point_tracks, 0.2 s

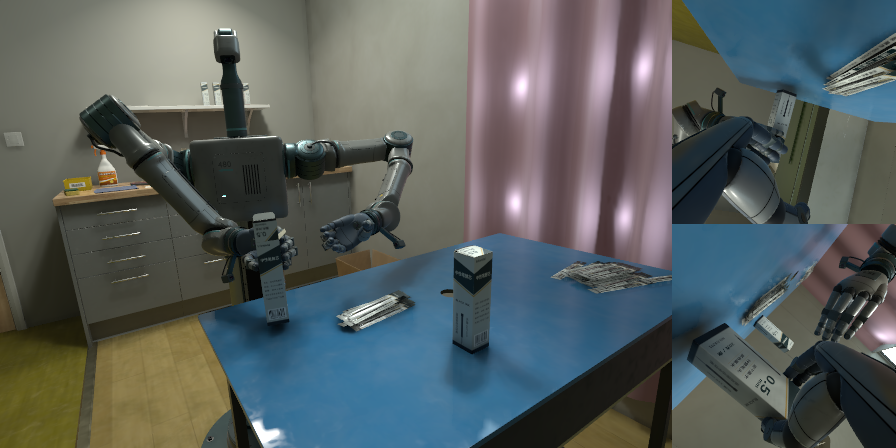R -120 75 707, 22 20 -95, 97 -9 21, 38, tips 16 18 122, 21 71 123, 4 70 123, -12 70 119, -28 69 108. L 29 23 777, -6 -14 -99, 84 -54 3, 64, tips 15 -8 122, 21 -87 123, 4 -87 123, -12 -88 120, -27 -88 105. Camera 357, -6 -97 -23
0: (268.0, 246.2, 0.821)
1: (255.8, 264.4, 0.701)
2: (286.6, 261.1, 0.713)
3: (0.016, 0.018, 0.122)
4: (0.021, 0.071, 0.123)
5: (0.004, 0.070, 0.123)
6: (-0.012, 0.070, 0.119)
7: (-0.028, 0.069, 0.108)
10: (349.7, 239.8, 0.895)
11: (365.7, 223.3, 0.778)
12: (331.9, 245.3, 0.776)
13: (0.015, -0.008, 0.122)
14: (0.021, -0.087, 0.123)
15: (0.004, -0.087, 0.123)
16: (-0.012, -0.088, 0.120)
17: (-0.027, -0.088, 0.105)

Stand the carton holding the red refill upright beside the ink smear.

0: (268.5, 252.4, 0.825)
1: (260.0, 270.7, 0.706)
2: (282.7, 268.5, 0.715)
3: (0.015, 0.027, 0.120)
4: (0.021, 0.066, 0.122)
5: (0.004, 0.067, 0.122)
6: (-0.012, 0.069, 0.119)
10: (349.8, 239.8, 0.895)
11: (365.8, 223.2, 0.778)
12: (331.8, 245.3, 0.775)
13: (0.015, -0.007, 0.122)
14: (0.021, -0.086, 0.124)
17: (-0.027, -0.087, 0.105)
